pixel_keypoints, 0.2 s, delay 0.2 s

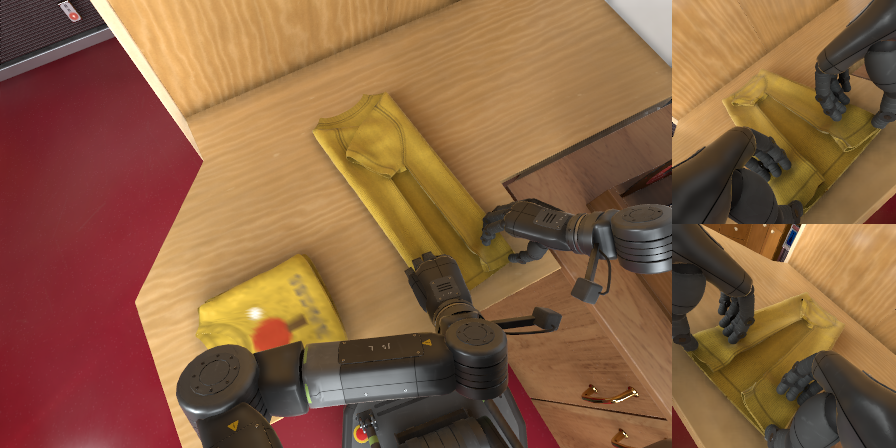R 290 41 718, -10 40 91, -76 -63 19, 36, tips 15 21 124, 21 72 126, 4 72 125, -13 73 121, -28 75 109. L 182 106 698, 16 25 96, 27 92 -28, 36, tips 15 -21 124, 21 -73 125, 4 -72 125, -13 -73 122, -28 -75 109. Base. Camera 1532, -3 -34 -94

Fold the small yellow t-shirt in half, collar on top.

R700493504677551503648518504t500500500i500500500m500500501r500500500l500499500 L612578504611617503599565505t500500500i500500500m500500500r501500500l500500500 B500500500
